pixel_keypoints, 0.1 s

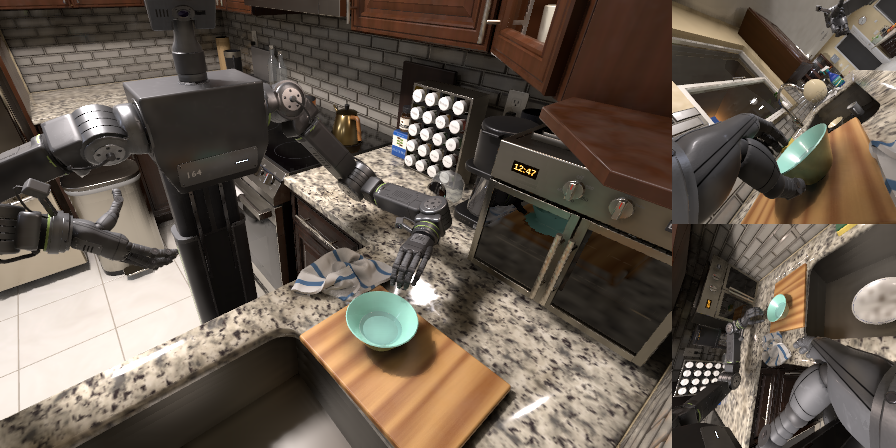R -324 -6 622, 44 -44 78, 66 75 5, 81, tips 12 -31 89, 18 110 90, 3 111 91, -11 111 88, -26 105 69. L 136 124 766, -33 94 -3, 37 16 91, 46, tips 13 -10 105, 18 -69 105, 3 -68 105, -10 -69 102, -23 -71 92. Camera 628, 1 -82 -57

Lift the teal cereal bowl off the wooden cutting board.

R247546500295461500335525500t500500500m500500500r500500500l500500499 L575524499561601495554603503t500497500i500503500m500503500r500503500l500502500
